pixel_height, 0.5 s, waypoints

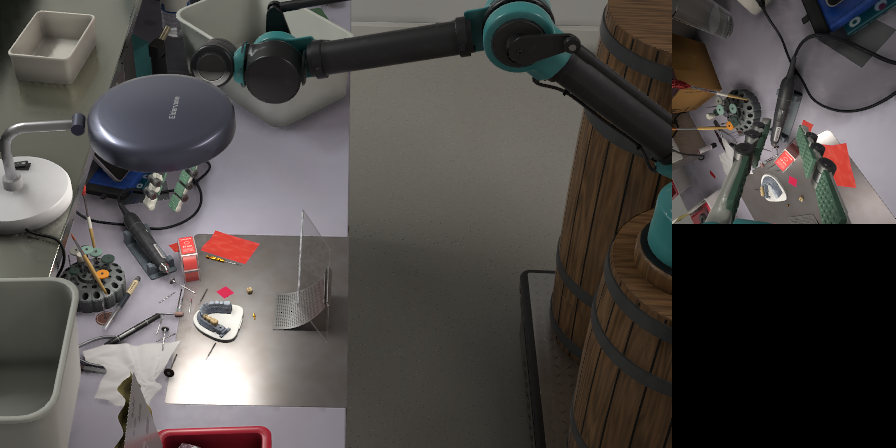R -279 1194 1512, -37 88 -30, 72 47 51, 40. Camera 1294, 1 64 77, 100 -1 0

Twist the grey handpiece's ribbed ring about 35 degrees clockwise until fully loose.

R159201094496500500500
